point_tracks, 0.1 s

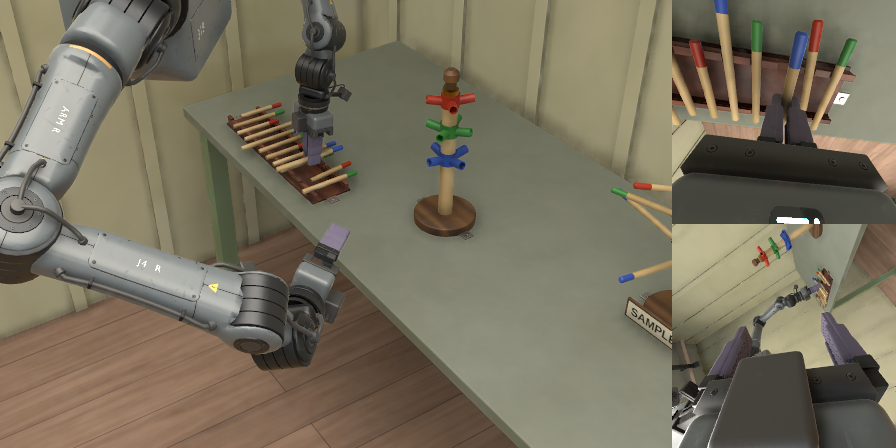R -13 55 1316, 25 -43 87, -32 81 49, 94. L -54 -149 2050, -5 83 56, 50 50 -70, 10. Base. Camera 1156, -3 -80 -59
0: (302.0, 303.6, 1.212)
1: (338.7, 229.2, 1.288)
2: (313.5, 292.2, 1.344)
10: (312.7, 107.8, 1.983)
11: (314.2, 159.3, 2.040)
12: (307.7, 153.3, 2.061)
base: (0.000, 0.000, 0.000)

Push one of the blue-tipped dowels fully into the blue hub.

0: (302.2, 303.7, 1.211)
1: (338.8, 229.2, 1.287)
2: (313.7, 292.2, 1.343)
10: (318.6, 103.8, 1.940)
11: (320.3, 154.9, 2.002)
12: (316.9, 150.5, 2.017)
